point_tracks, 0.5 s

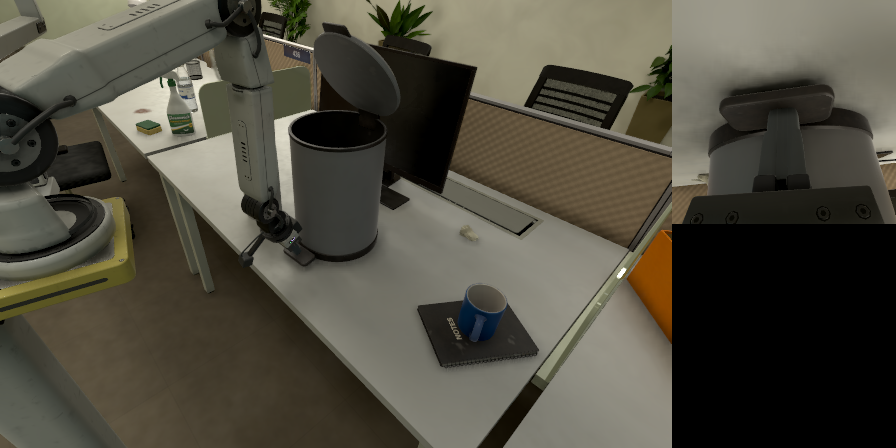R -97 61 872, 28 51 82, -72 -46 53, 0. Camera 606, 1 -80 -60
0: (273.7, 223.0, 0.774)
1: (297.2, 250.4, 0.867)
2: (291.6, 246.3, 0.877)

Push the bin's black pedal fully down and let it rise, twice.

0: (273.6, 229.1, 0.782)
1: (296.6, 256.0, 0.875)
2: (291.2, 251.8, 0.885)
